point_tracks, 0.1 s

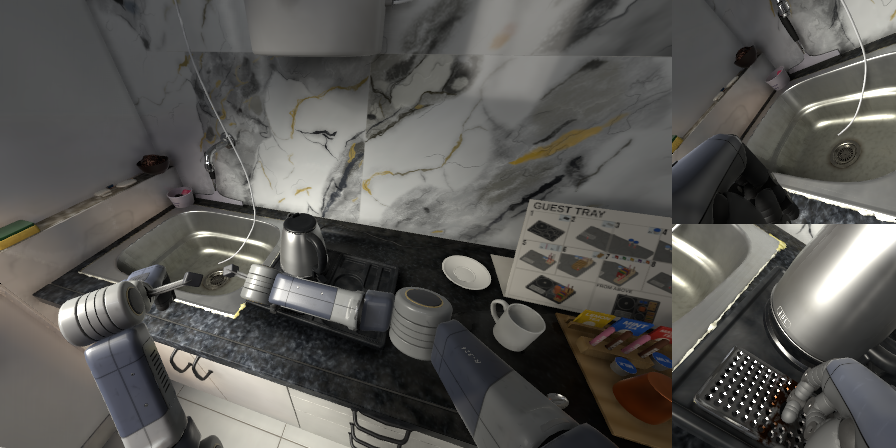R -157 227 683, -16 81 56, 33 -49 80, 11, tips 17 28 108, 19 63 109, 6 45 63, -10 43 56, -22 41 51. L -382 169 547, -12 64 76, 48 71 -52, 0, tips 21 -44 80, 17 -48 125, 6 -44 74, -10 -40 66, -22 -39 60. Base. Camera 1472, 0 -80 -61
0: (282.0, 272.9, 0.615)
1: (277.8, 305.9, 0.670)
2: (283.3, 297.6, 0.696)
3: (0.017, 0.028, 0.108)
4: (0.019, 0.063, 0.109)
5: (0.006, 0.045, 0.063)
6: (-0.010, 0.043, 0.056)
7: (-0.022, 0.041, 0.051)
10: (144.2, 270.7, 0.456)
11: (170.2, 299.8, 0.542)
12: (169.2, 292.3, 0.553)
13: (0.021, -0.044, 0.080)
14: (0.017, -0.048, 0.125)
15: (0.006, -0.044, 0.074)
16: (-0.010, -0.040, 0.066)
17: (-0.022, -0.039, 0.060)
base: (0.000, 0.000, 0.000)

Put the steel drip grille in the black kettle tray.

0: (283.6, 275.7, 0.621)
1: (280.0, 306.6, 0.680)
2: (283.5, 301.3, 0.696)
3: (0.017, 0.035, 0.103)
4: (0.020, 0.051, 0.102)
6: (-0.011, 0.043, 0.056)
7: (-0.021, 0.041, 0.051)
10: (144.6, 270.6, 0.456)
11: (170.4, 299.7, 0.542)
12: (169.4, 292.2, 0.553)
16: (-0.010, -0.040, 0.067)
